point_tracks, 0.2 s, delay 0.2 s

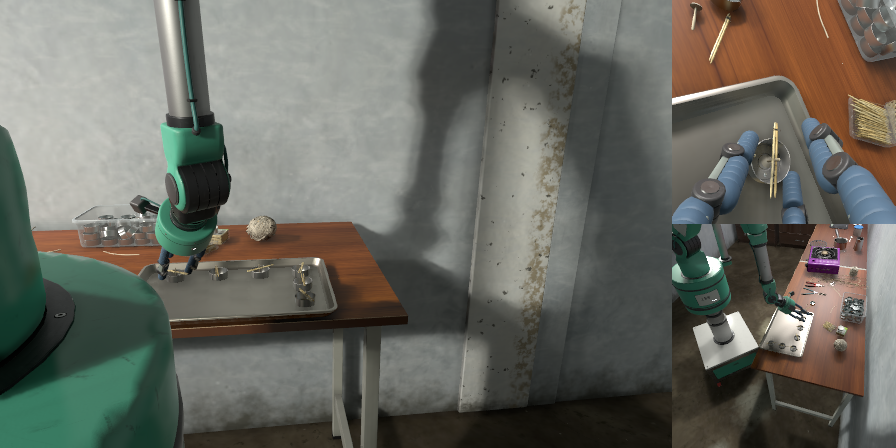R -336 85 949, -40 50 77, -38 -85 36, 45. Camera 385, 1 -96 -28
0: (181.5, 236.3, 0.857)
1: (177.2, 278.1, 0.937)
2: (169.2, 250.3, 0.960)

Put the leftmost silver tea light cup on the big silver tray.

0: (181.5, 236.6, 0.857)
1: (178.3, 281.9, 0.934)
2: (168.4, 247.2, 0.963)
